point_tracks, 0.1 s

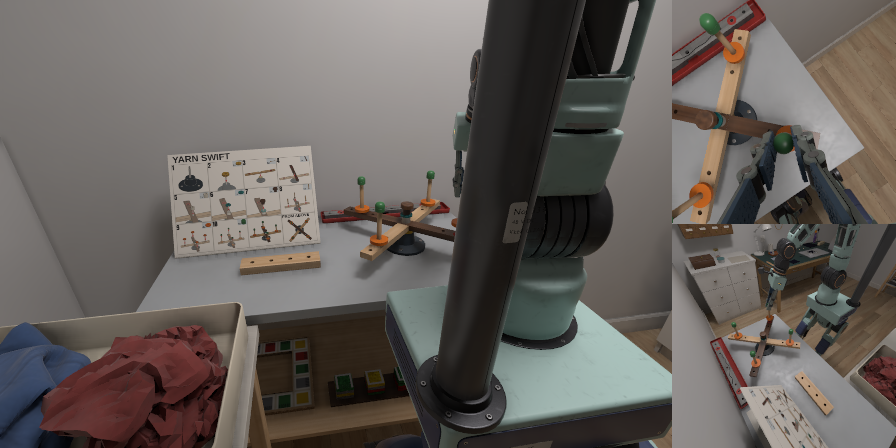R 314 -87 794, 10 70 70, 98 7 -20, 22. Base. Camera 487, -3 -90 -44
0: (474.7, 143.8, 0.709)
1: (455.7, 186.7, 0.798)
2: (474.0, 187.5, 0.789)
base: (0.000, 0.000, 0.000)

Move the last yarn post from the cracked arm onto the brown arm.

0: (474.2, 143.9, 0.711)
1: (460.0, 186.9, 0.797)
2: (468.8, 187.3, 0.793)
